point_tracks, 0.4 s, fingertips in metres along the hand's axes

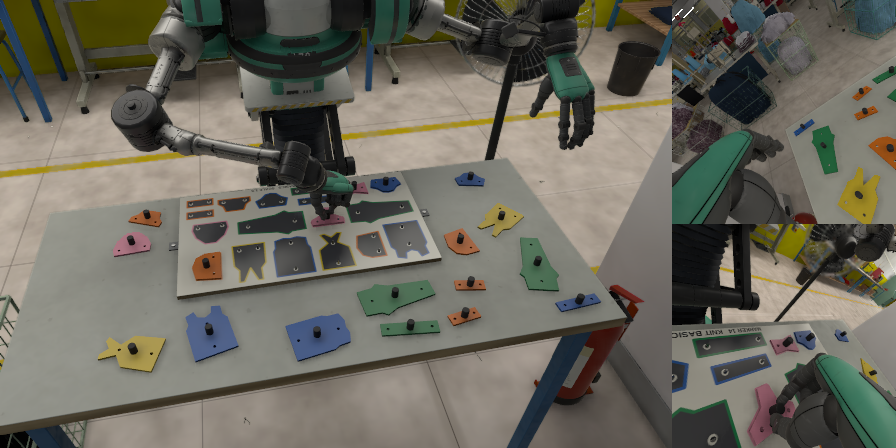R -18 -27 1155, 0 74 67, 68 -50 55, 2, tips 15 34 124, 16 58 125, 6 45 63, -10 43 56, -22 41 51. L 424 -192 1032, -1 73 68, -26 -66 71, 96, tips 15 12 123, 21 -106 124, 4 -106 125, -12 -107 122, -28 -104 102. Base. Camera 783, 0 -74 -68
0: (326.3, 166.8, 1.074)
1: (323.4, 213.3, 1.149)
2: (330.4, 208.4, 1.161)
3 thumb: (0.015, 0.034, 0.124)
4 index: (0.016, 0.058, 0.125)
5 middle: (0.006, 0.045, 0.063)
6 ring: (-0.010, 0.043, 0.056)
7 little: (-0.022, 0.041, 0.051)
10: (567.9, 69.4, 0.951)
11: (533.3, 111.2, 1.073)
12: (565.9, 142.0, 0.991)
13 thumb: (0.015, 0.012, 0.123)
14 index: (0.021, -0.106, 0.124)
15 middle: (0.004, -0.106, 0.125)
16 ring: (-0.012, -0.107, 0.122)
17 little: (-0.028, -0.104, 0.102)
base: (0.000, 0.000, 0.000)

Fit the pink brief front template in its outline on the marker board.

0: (326.3, 166.8, 1.074)
1: (322.8, 213.8, 1.147)
2: (331.1, 207.9, 1.162)
3 thumb: (0.015, 0.031, 0.124)
4 index: (0.015, 0.061, 0.126)
6 ring: (-0.010, 0.044, 0.055)
7 little: (-0.021, 0.041, 0.051)
10: (567.9, 69.4, 0.951)
11: (533.3, 111.2, 1.073)
12: (565.8, 142.0, 0.991)
